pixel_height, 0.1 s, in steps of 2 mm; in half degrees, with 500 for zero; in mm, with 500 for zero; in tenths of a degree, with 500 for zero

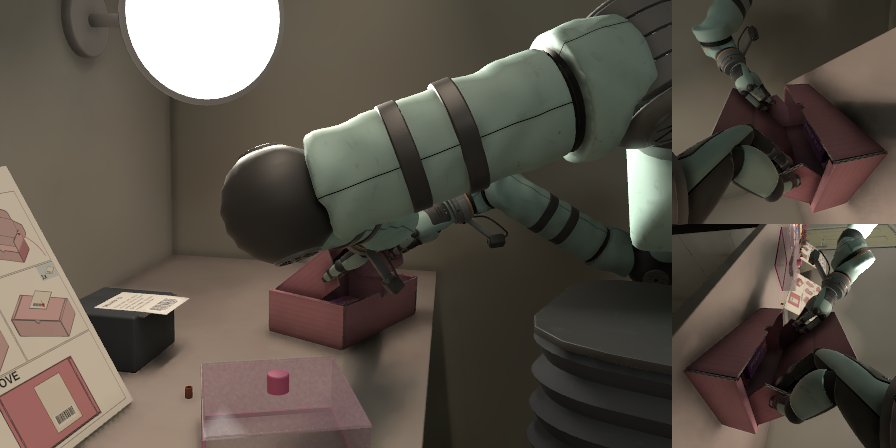R 103 236 1080, -60 68 41, -66 -14 -74, 0, tips 13 32 103, 18 41 104, 3 44 103. L 1 237 929, -60 68 41, -44 14 -89, 0, tips 13 -28 103, 17 -37 104, 4 -41 103. Base. Camera 1120, 0 17 98, 100 -3 0

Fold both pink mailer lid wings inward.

R395256438504498503500t503521490i498484491m500498499 L333278438501502505501t502477489i497519488m500502499 B500500500
